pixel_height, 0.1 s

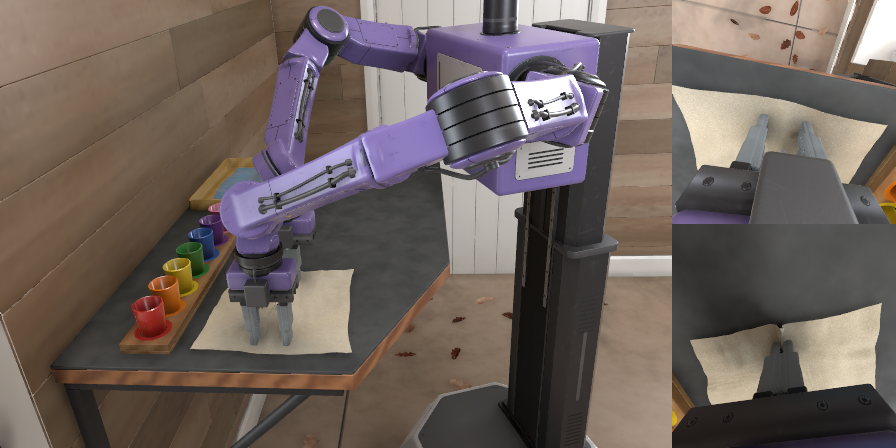R -121 527 924, 0 100 0, 99 0 -13, 2. L -143 527 746, -1 100 0, -99 -1 13, 40. Base. Camera 540, -3 42 91, 100 8 0

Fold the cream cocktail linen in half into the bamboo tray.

R292276009500500500501 L270335009500500500499 B500500500
